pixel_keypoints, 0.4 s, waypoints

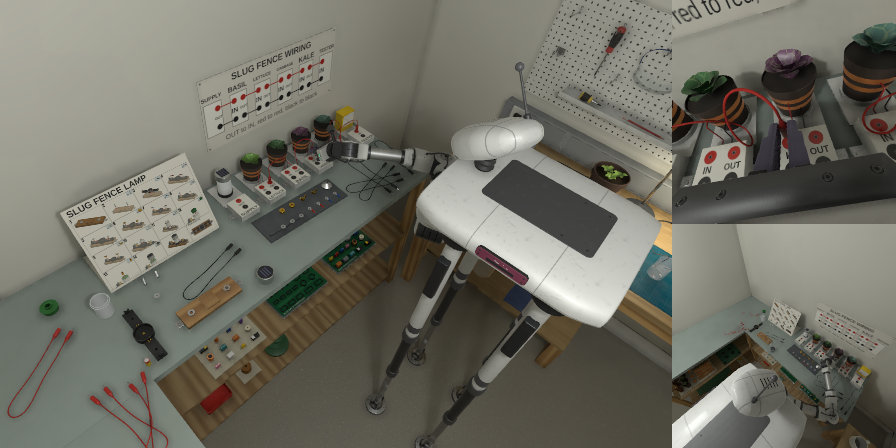R -94 -310 1881, -65 -13 74, 69 -50 52, 10. Base. Camera 2166, 9 -65 -76

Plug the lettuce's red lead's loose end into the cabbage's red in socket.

R495388501475390503478387499 B500500500
